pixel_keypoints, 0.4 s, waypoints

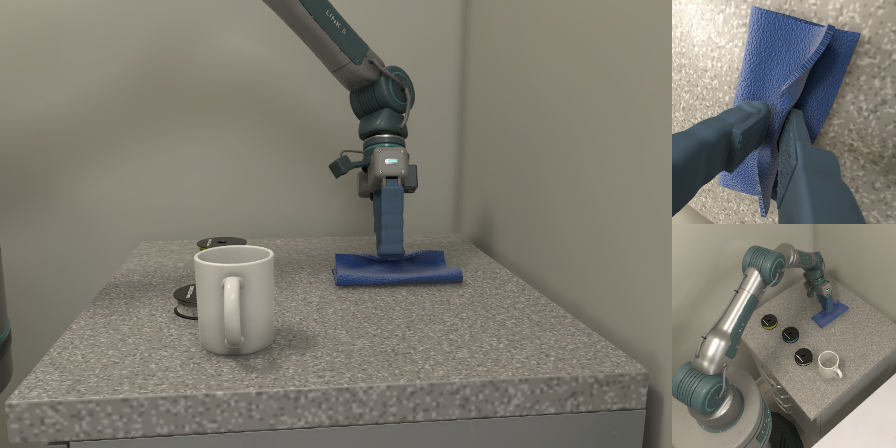R 76 48 890, 2 98 -22, -7 22 97, 13. Camera 1122, 0 -98 -20

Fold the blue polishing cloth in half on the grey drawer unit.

R547427505553543501549549516
